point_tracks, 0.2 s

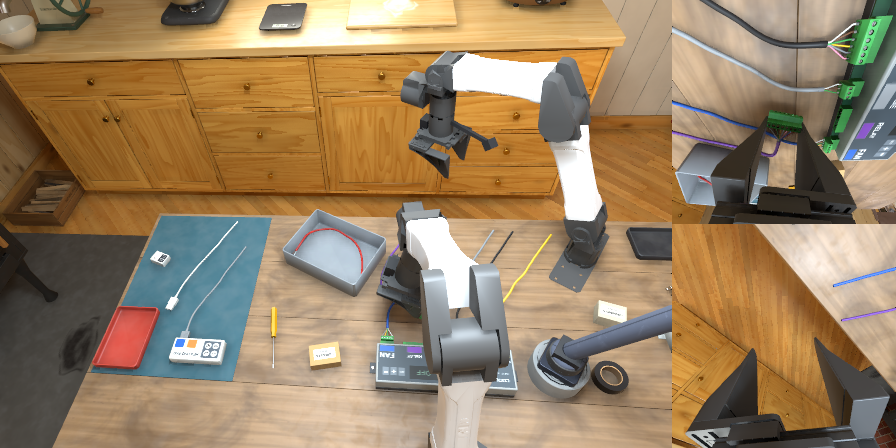R 291 -145 1097, 12 65 75, -62 64 -45, 75. L 175 173 938, -10 63 77, -34 71 -62, 40. Camera 880, -8 -64 -76
0: (457.7, 124.4, 1.007)
1: (463.1, 153.2, 1.118)
2: (443.5, 175.5, 1.076)
10: (433.9, 274.6, 0.845)
11: (415.0, 317.3, 0.919)
12: (421.3, 293.9, 0.956)

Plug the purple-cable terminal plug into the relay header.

0: (457.7, 124.4, 1.007)
1: (463.0, 153.2, 1.118)
2: (443.5, 175.6, 1.076)
10: (430.8, 275.7, 0.844)
11: (412.0, 315.8, 0.922)
12: (422.1, 298.3, 0.951)
